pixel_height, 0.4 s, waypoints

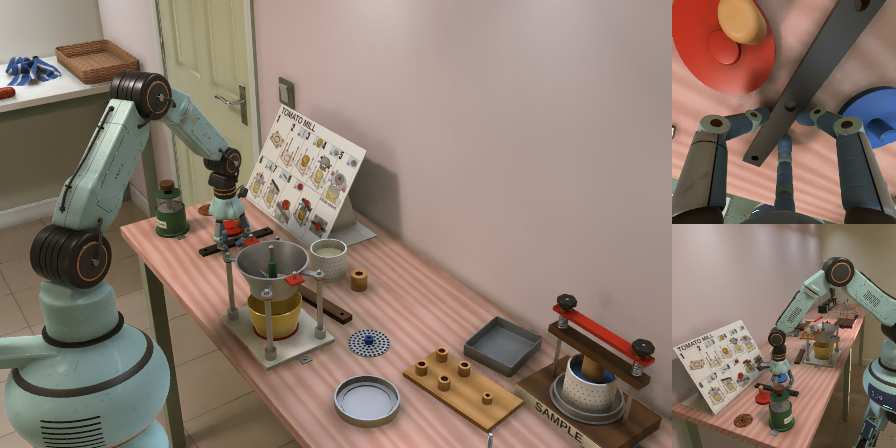R -298 1029 1729, 0 100 1, 58 1 -82, 33, tips 0 -26 146, 20 13 145, -20 13 145. Base. Camera 1043, 0 49 87, 100 0 0

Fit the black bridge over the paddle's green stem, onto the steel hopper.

R228231048500500499485t500510497i495493497m505493497 B500500500
